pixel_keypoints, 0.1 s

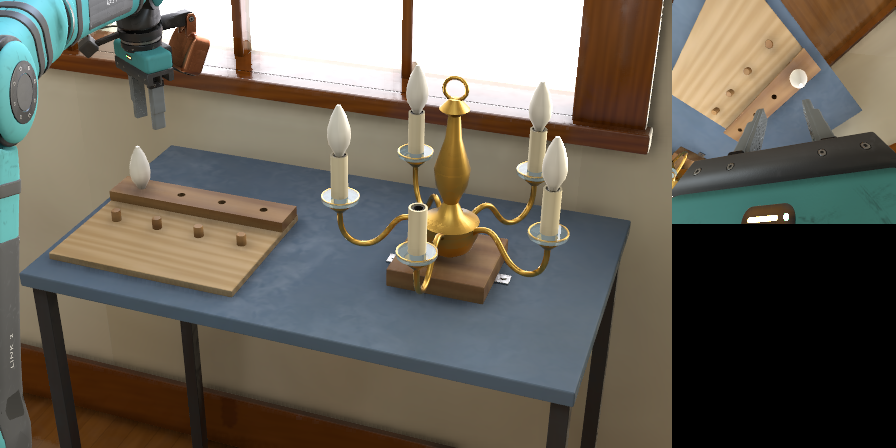R -304 -177 1823, 2 87 49, -60 -38 70, 51. Base. Camera 912, -1 -87 -49

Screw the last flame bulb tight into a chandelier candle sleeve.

R293257518312367519289348517
